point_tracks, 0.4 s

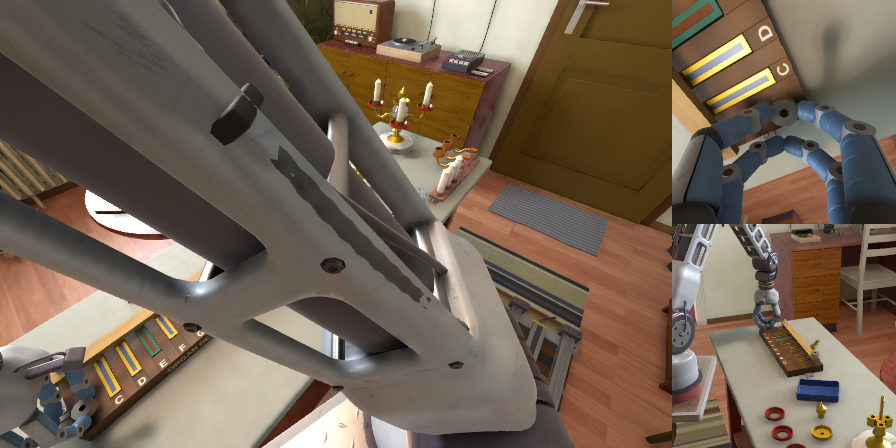R -379 267 393, 1 71 70, 40 64 -65, 20, tips 18 -18 147, 18 19 147, -18 6 142, -18 -6 143. Base. Camera 514, 0 -71 -71
0: (-8.0, 386.8, 0.309)
1: (69.5, 397.0, 0.407)
2: (63.0, 428.0, 0.380)
3: (0.018, -0.018, 0.147)
4: (0.018, 0.019, 0.147)
5: (-0.018, 0.006, 0.142)
6: (-0.018, -0.006, 0.143)
base: (0.000, 0.000, 0.000)

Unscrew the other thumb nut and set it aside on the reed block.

0: (-4.0, 388.0, 0.313)
1: (72.1, 396.9, 0.411)
2: (65.2, 429.8, 0.383)
3: (0.018, -0.020, 0.147)
4: (0.018, 0.020, 0.147)
5: (-0.018, 0.007, 0.142)
6: (-0.018, -0.007, 0.143)
